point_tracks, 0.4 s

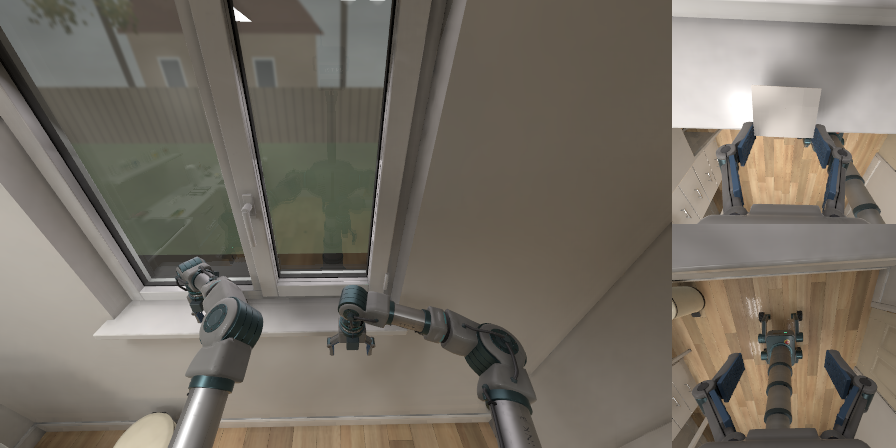R 43 379 665, 0 85 52, 100 0 0, 96. L -429 330 780, 0 87 50, 100 -1 1, 71. Base. Head 0 31. Camera 1015, 0 -85 -53
0: (350.9, 326.0, 0.602)
1: (329.8, 350.7, 0.665)
2: (368.9, 350.6, 0.665)
10: (201.6, 293.1, 0.720)
11: (224.9, 317.5, 0.781)
12: (198.8, 317.7, 0.780)
base: (0.000, 0.000, 0.000)
head: (-0.001, 0.549)

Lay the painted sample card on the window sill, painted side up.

0: (351.0, 326.0, 0.602)
1: (329.9, 350.7, 0.665)
2: (369.0, 350.7, 0.665)
10: (203.1, 295.1, 0.727)
11: (224.8, 319.2, 0.787)
12: (201.0, 319.5, 0.786)
